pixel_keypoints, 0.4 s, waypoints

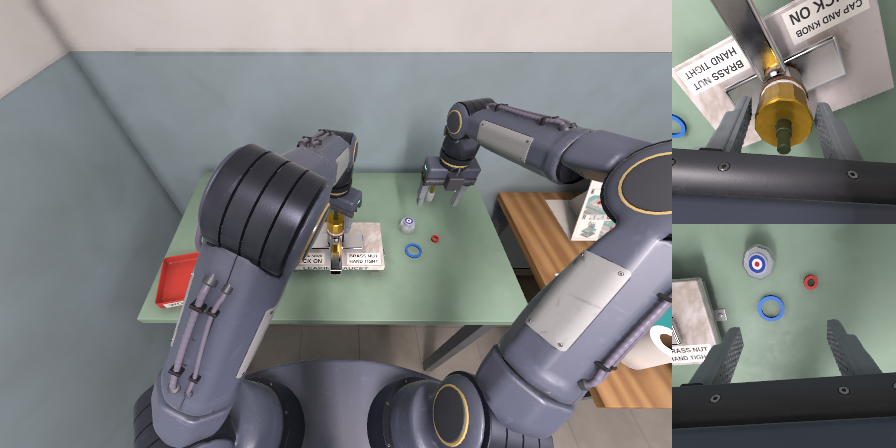R 255 -60 694, 0 61 79, 100 0 0, 76. L 0 -4 700, 0 61 79, -86 -41 32, 57. Base. Head 0 52. Camera 693, 0 -61 -79

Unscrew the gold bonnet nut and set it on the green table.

R615407499 L499443495496478511503512479 B500500500 E500500
